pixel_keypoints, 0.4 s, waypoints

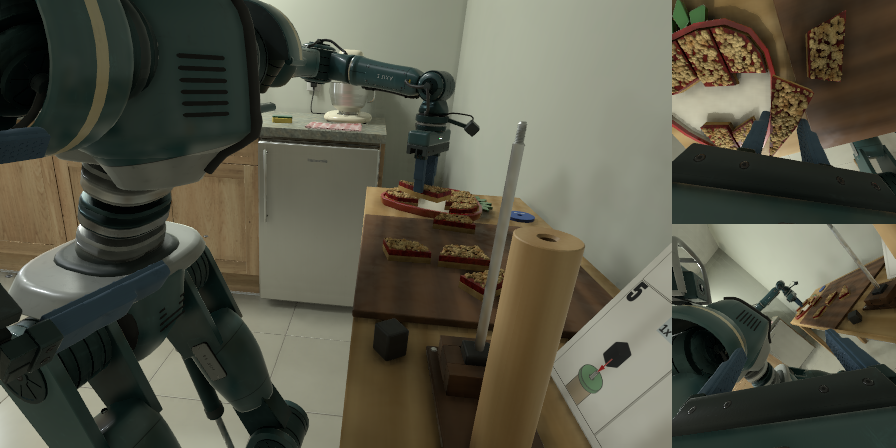R -158 -8 270, 43 -29 86, 69 71 -11, 110. L 195 -87 956, -5 94 34, -61 24 -75, 39. Base. Camera 314, 5 -94 -34

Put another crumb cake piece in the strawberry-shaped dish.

L597362529588445527592437528 B500500500
